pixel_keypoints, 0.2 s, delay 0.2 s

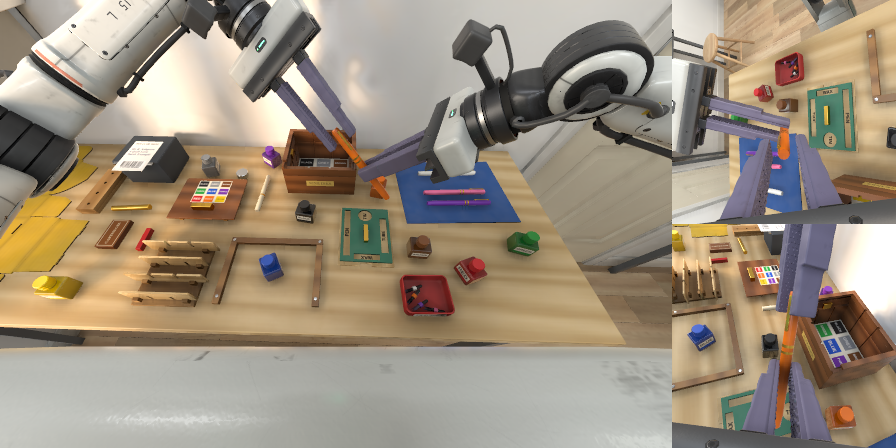R 59 -95 394, -64 15 75, 42 -75 51, 12. L 5 -145 366, 64 65 42, -76 43 49, 29. Base. Head 0 56. Camera 455, 0 -56 -83

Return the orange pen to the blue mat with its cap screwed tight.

R598374498530424508534413492 L427223448 B500500500 E499500
